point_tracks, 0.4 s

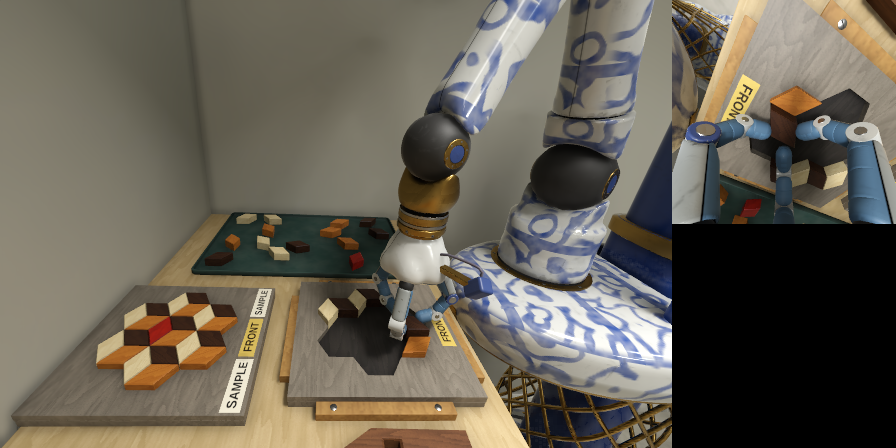R 100 143 444, -5 91 41, -100 -1 -10, 26, tips 0 -24 133, 19 12 133, -15 9 130. Base. Camera 338, 5 -91 -41
0: (415.6, 248.8, 0.395)
1: (418.1, 320.0, 0.446)
2: (387.5, 320.8, 0.442)
3: (0.000, -0.024, 0.133)
4: (0.019, 0.012, 0.133)
5: (-0.015, 0.009, 0.130)
base: (0.000, 0.000, 0.000)

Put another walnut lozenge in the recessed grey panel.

0: (415.4, 256.3, 0.399)
1: (412.9, 326.2, 0.449)
2: (392.5, 326.7, 0.446)
3: (0.000, -0.020, 0.131)
4: (0.016, 0.006, 0.131)
